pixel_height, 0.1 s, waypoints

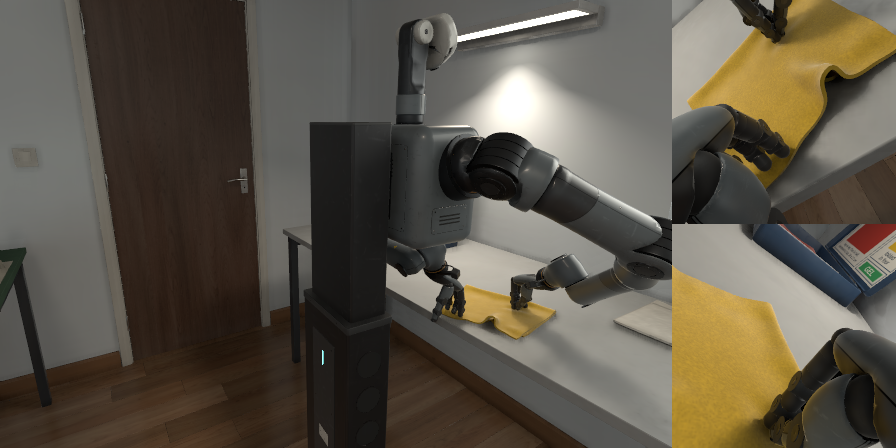R 548 540 1077, -5 98 19, -21 -20 96, 0, tips 15 45 122, 24 50 125, 6 49 124, -13 47 121. L 314 529 1003, -11 99 -8, -78 -14 -61, 88, tips 16 6 124, 28 -99 125, 6 -99 125, -17 -99 121. Base. Camera 561, 0 26 97, 100 0 0

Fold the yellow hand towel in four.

R517302028500500500500t503500497i501504499m500511501r498516502 L450302061504511494486t500491500i499510500m500510500r501510500 B500500500
